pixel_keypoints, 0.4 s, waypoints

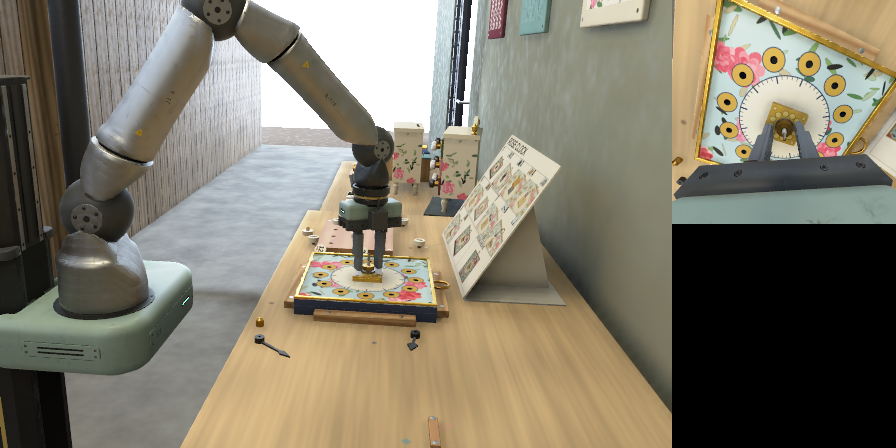R 62 74 1167, -2 96 27, 93 -8 35, 31. Base. Camera 453, 3 -96 -28

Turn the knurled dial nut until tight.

R534466500527562488535550512 B500500500
